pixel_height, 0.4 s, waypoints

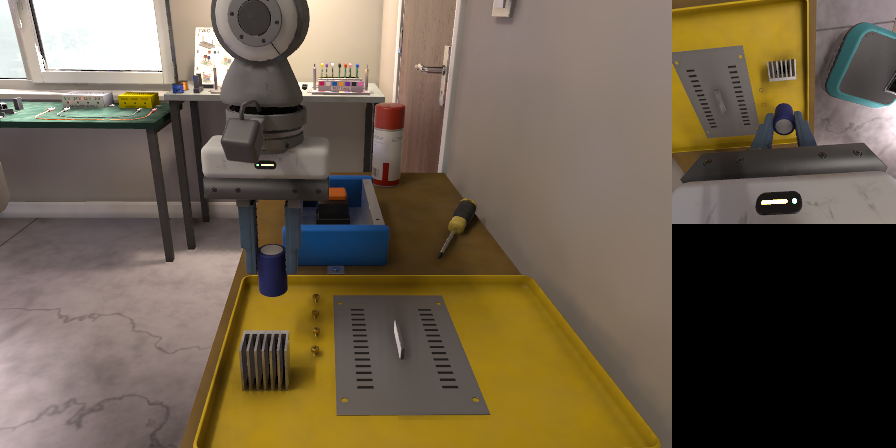R -60 230 416, -1 100 0, -100 -1 -2, 28. Camera 332, 1 41 91, 100 -2 0

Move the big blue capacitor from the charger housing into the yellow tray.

R268296064500500500473
